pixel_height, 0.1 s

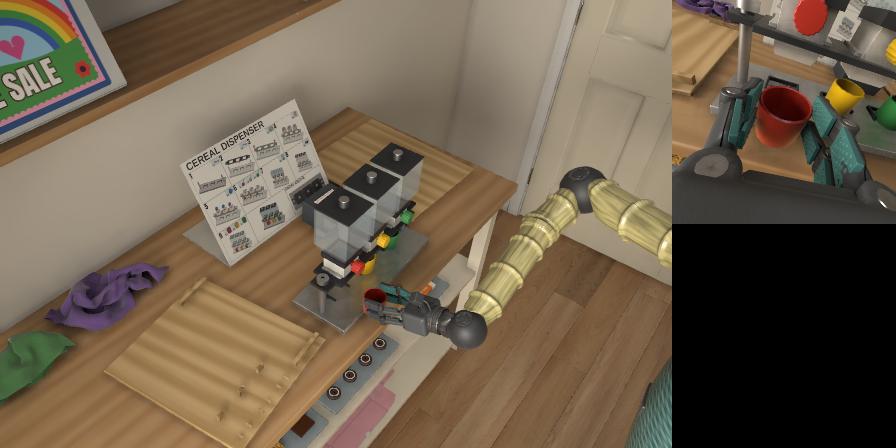R 142 1160 1002, -78 27 56, 59 0 81, 54. Base. Camera 1229, 2 67 74, 100 -3 0

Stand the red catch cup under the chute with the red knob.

R368295066500500500490 B500500500
